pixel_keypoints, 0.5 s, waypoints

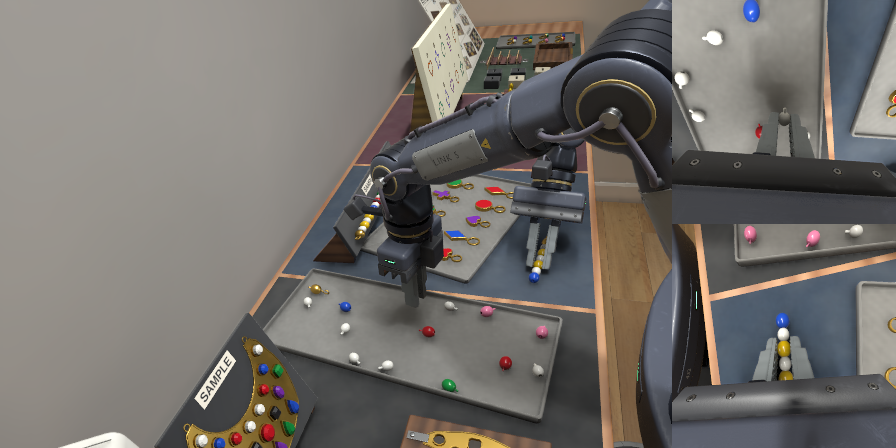R 344 63 910, -15 99 3, -87 -15 46, 15. L 123 109 833, 15 82 56, 58 -53 62, 12. Base. Camera 1440, -14 -84 -53

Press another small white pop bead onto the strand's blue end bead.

R712449500706555504694553497 L634492503641586490629591511 B500500500
